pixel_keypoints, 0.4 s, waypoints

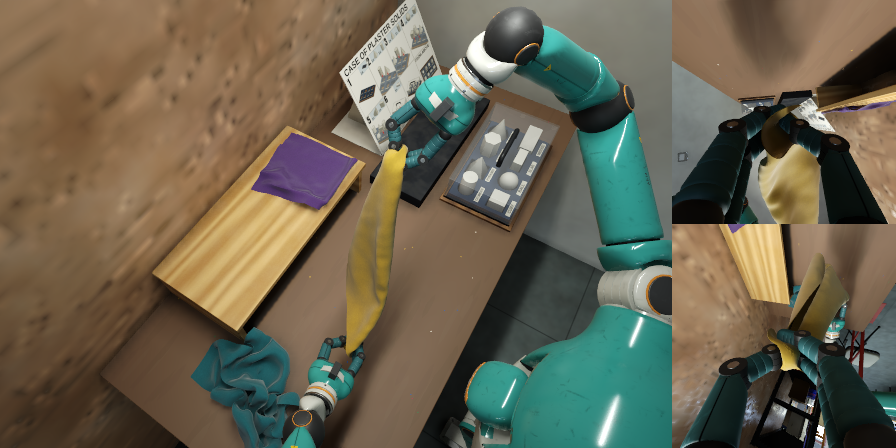R 93 -109 723, -58 56 60, 72 70 4, 0, tips 0 3 140, 12 1 146, -12 6 148. L 29 249 964, 36 -44 82, -88 -46 13, 0, tips 0 3 145, 12 -5 147, -12 -3 147. Base. Camera 1121, -4 -51 -86

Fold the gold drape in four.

R617311572564378575572390576t500513493i500483490m500477487 L478743440490684459500692460t500476485i500520489m500521489 B500500500
